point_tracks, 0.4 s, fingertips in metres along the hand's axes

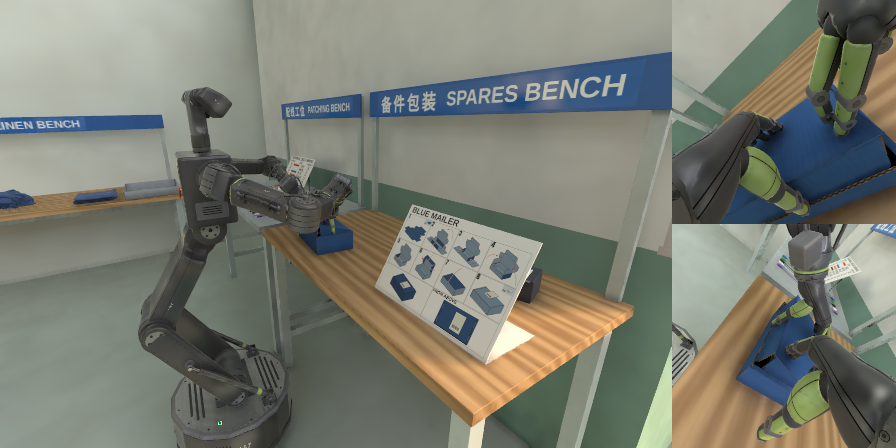R -33 6 1313, 1 93 37, -37 -34 86, 96, tips 15 -12 123, 22 108 123, 6 106 126, -10 40 66, -21 39 59. L -75 -8 1457, 12 93 35, -89 25 -37, 96, tips 14 11 123, 21 -106 124, 4 -109 125, -12 -104 121, -27 -99 105. Base. Camera 543, -3 -95 -31
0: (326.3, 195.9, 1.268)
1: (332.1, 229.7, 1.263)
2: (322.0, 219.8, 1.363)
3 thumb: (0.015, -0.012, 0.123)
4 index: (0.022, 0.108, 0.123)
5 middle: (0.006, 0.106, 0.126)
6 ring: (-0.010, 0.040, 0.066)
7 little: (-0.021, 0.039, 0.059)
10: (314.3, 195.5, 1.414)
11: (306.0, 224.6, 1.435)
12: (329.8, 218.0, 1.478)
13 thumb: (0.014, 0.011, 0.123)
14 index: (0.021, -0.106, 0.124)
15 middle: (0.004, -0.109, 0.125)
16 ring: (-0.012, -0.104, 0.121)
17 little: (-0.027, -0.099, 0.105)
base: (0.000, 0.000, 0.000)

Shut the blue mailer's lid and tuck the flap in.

0: (325.6, 198.8, 1.270)
1: (331.4, 232.6, 1.263)
2: (321.2, 222.7, 1.364)
4 index: (0.025, 0.104, 0.125)
10: (315.0, 195.8, 1.416)
11: (306.8, 224.5, 1.437)
12: (329.0, 219.0, 1.478)
13 thumb: (0.015, 0.003, 0.126)
14 index: (0.021, -0.100, 0.126)
15 middle: (0.004, -0.104, 0.126)
16 ring: (-0.012, -0.103, 0.121)
17 little: (-0.028, -0.100, 0.105)
